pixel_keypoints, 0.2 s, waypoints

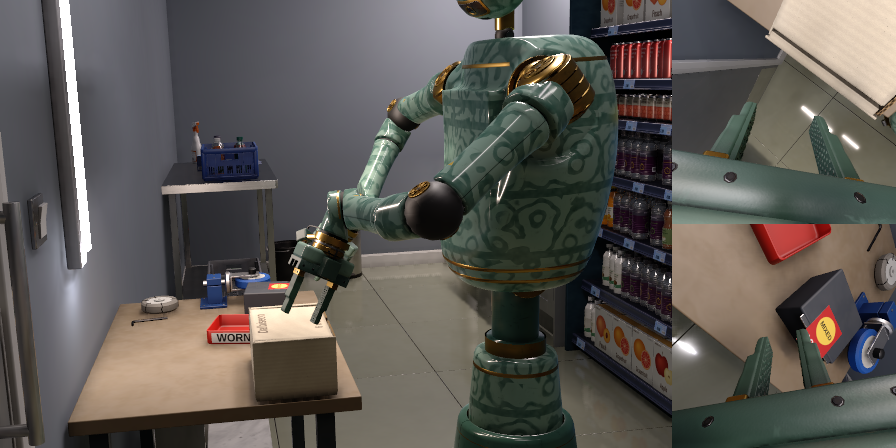R -59 123 2089, -58 79 19, -77 -61 19, 26. L -64 165 1525, -39 92 -3, 81 36 46, 55. Base. Camera 1417, -4 -98 -18

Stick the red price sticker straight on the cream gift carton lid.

R506521512482579512470562509 L490542500 B500500500
